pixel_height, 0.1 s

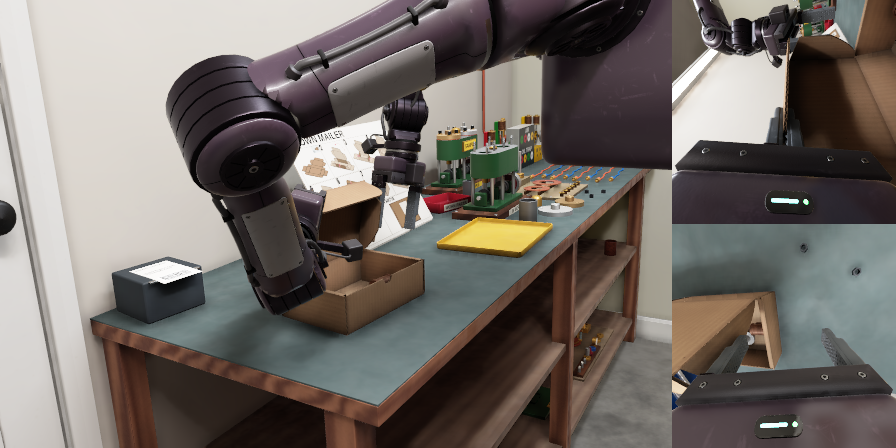R 94 284 1142, -17 97 -19, 64 25 73, 100. L -44 203 984, 21 -17 96, -25 94 22, 2. Base. Camera 397, -1 24 97, 100 6 0

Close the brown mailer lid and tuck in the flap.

R394231093500500499501 L316202192500500499499 B500500500
